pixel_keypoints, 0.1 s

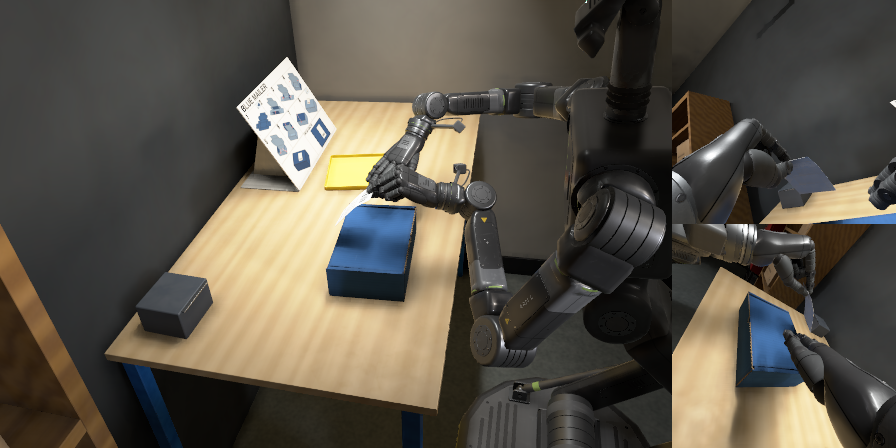R 170 -86 1409, -3 89 46, -68 32 -66, 30, tips 56 103 74, 27 144 97, 4 153 102, -18 144 98, -40 122 86. L 83 -70 1219, -85 28 45, 51 63 59, 0, tips 15 -43 123, 17 -51 125, 6 -45 63, -10 -43 56, -22 -42 51. Base. Camera 1649, -9 -82 -57

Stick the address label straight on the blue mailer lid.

R570381500t500500500i500499500m500500500l500500500 L601427519552454515548445514t507473486i506531482m500500500r500500500l501501501 B500500500
